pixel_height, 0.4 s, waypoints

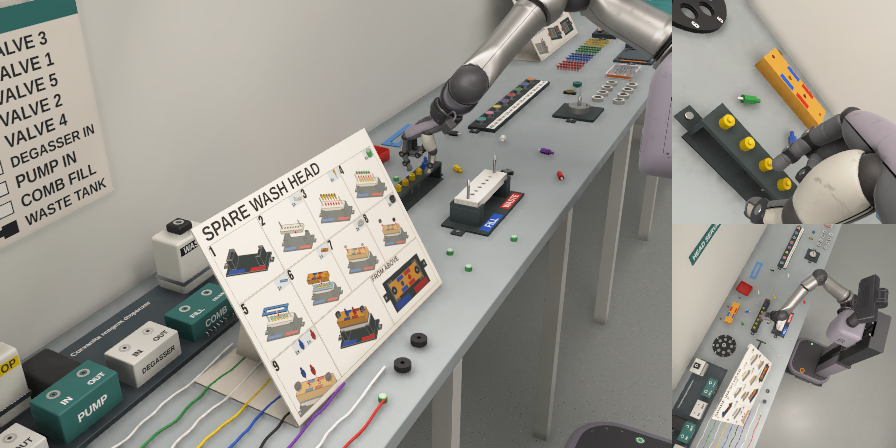R 134 600 1406, 0 100 0, -85 1 52, 16, tips 13 19 105, 13 59 105, 5 37 62, -9 34 56. Base. Camera 711, -2 45 89, 100 5 0

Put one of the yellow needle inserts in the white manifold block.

R384180089500500501495t500505499i501495499m500500500r500500499 B500500500
